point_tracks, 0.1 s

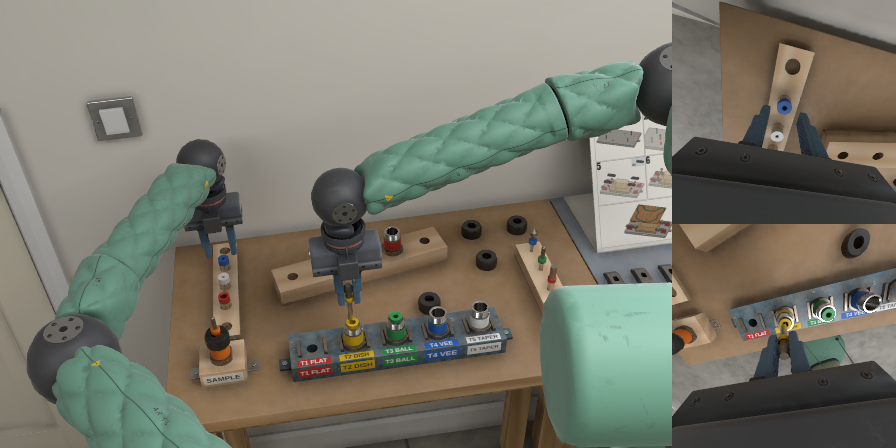R 21 120 1260, 7 77 63, 99 -13 5, 15. L -231 50 1506, 8 78 63, 99 -14 5, 38. Base. Camera 1041, -7 -77 -63
0: (343.2, 240.6, 1.184)
1: (337.4, 296.2, 1.259)
2: (358.1, 293.4, 1.260)
10: (208.8, 200.5, 1.431)
11: (234.3, 246.2, 1.507)
12: (205.2, 250.3, 1.504)
base: (0.000, 0.000, 0.000)

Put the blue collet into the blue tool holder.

0: (343.4, 240.4, 1.183)
1: (342.0, 295.4, 1.259)
2: (353.9, 293.8, 1.260)
10: (208.5, 201.6, 1.434)
11: (233.7, 247.0, 1.511)
12: (204.7, 251.0, 1.508)
